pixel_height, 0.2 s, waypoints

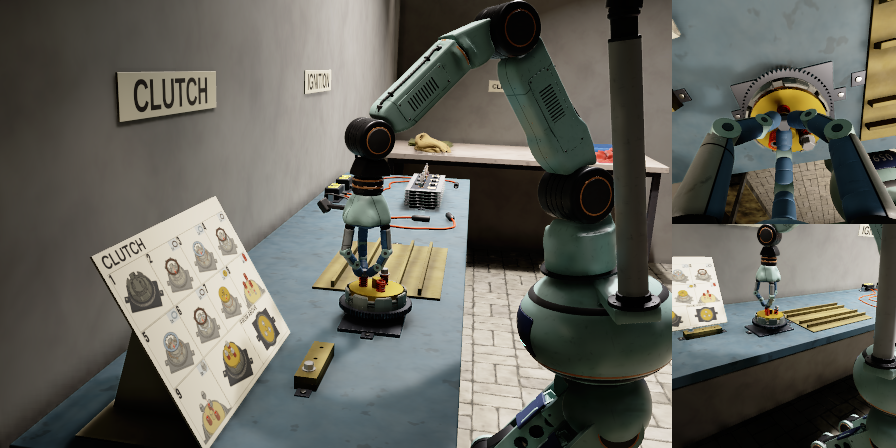R 66 381 1208, 0 100 0, 82 0 57, 8, tips 0 -12 146, 11 6 146, -10 6 146. Base. Camera 476, 1 24 97, 100 -3 0

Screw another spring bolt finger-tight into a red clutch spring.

R364268095500432500509t500495500i504502500m496503500 B499500500
